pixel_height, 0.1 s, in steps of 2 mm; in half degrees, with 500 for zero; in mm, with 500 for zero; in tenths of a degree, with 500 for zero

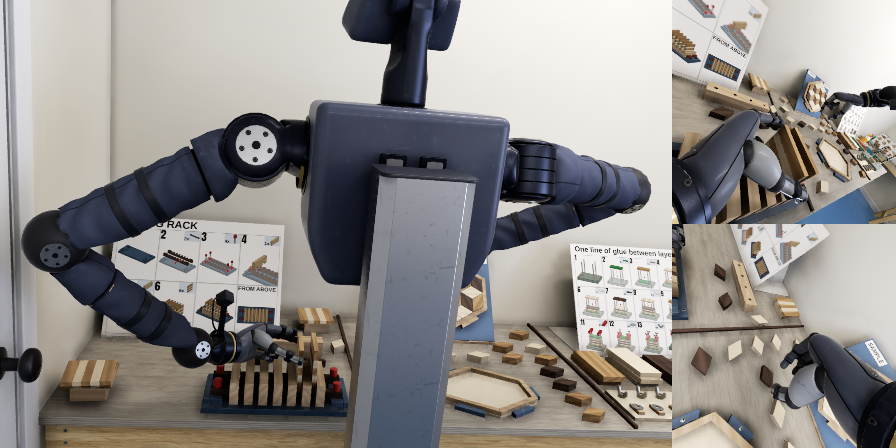R 247 499 1341, 0 100 0, -77 0 64, 15, tips 15 26 124, 15 68 126, 6 43 74, -10 40 66, -21 39 59. L -33 520 1139, 96 26 7, 7 -2 -100, 96, tips 15 12 123, 24 -106 124, 7 -106 125, -10 -40 66, -21 -39 60. Base. Camera 1491, 2 22 98, 100 -9 0

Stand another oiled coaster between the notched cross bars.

R421312496500500500499t500500500i500500500m500500500r500500500l500500500 L289340492t500501500i500501500m500500500r500500500l500500500 B500500500
